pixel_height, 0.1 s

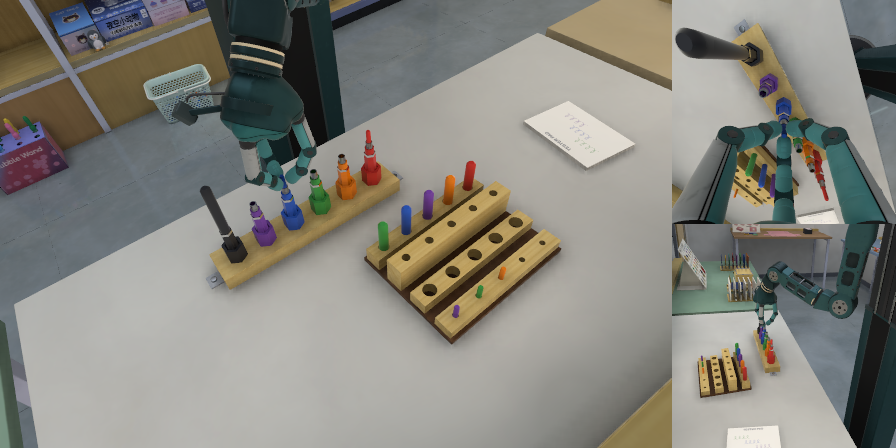R -125 417 441, 0 100 0, 43 0 90, 8, tips 0 -12 151, 10 6 151, -12 7 151. Camera 546, -9 77 64, 99 11 0

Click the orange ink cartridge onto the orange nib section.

R277166147500500500505t500497501i503502501m498501501
